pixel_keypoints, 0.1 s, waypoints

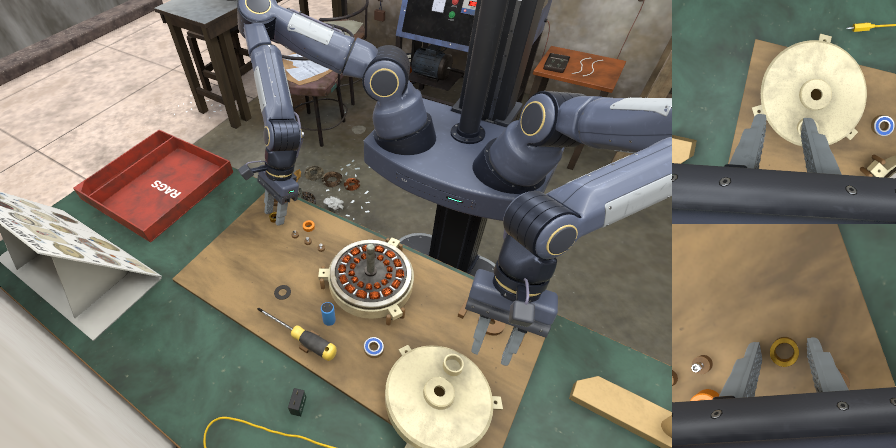R -158 -24 1085, -17 78 60, -62 -56 55, 43. L 239 193 648, -9 86 50, -90 -29 33, 33. Base. Camera 1673, -7 -66 -75

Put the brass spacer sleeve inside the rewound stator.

R442425500441489510436481490 L677593500 B500499499
